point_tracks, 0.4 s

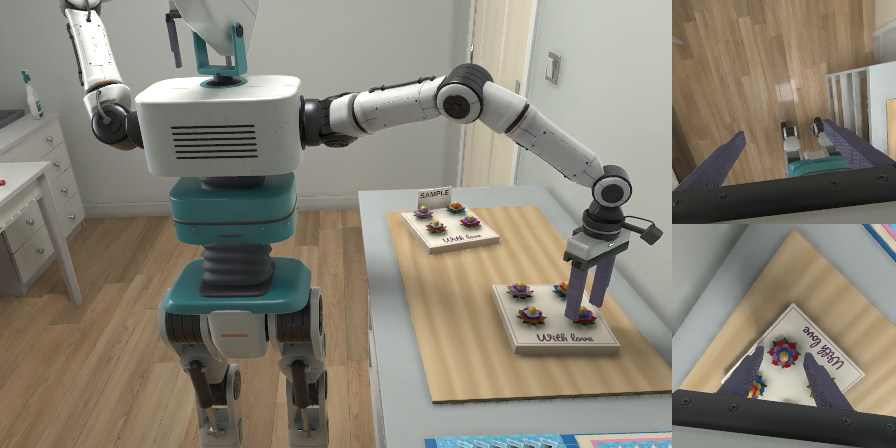R 490 162 1060, 4 89 46, -84 28 -46, 66. L -365 -446 1482, 3 89 46, 100 -2 -4, 128. Base. Camera 1560, -3 -89 -46
0: (594.7, 253.0, 1.005)
1: (596.7, 297.9, 1.080)
2: (569.4, 313.0, 1.041)
10: (195.9, 14.9, 1.426)
11: (229.2, 60.5, 1.479)
12: (176.1, 62.1, 1.485)
base: (0.000, 0.000, 0.000)

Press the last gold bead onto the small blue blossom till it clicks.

0: (593.3, 259.9, 1.012)
1: (593.8, 303.2, 1.090)
2: (569.7, 320.1, 1.046)
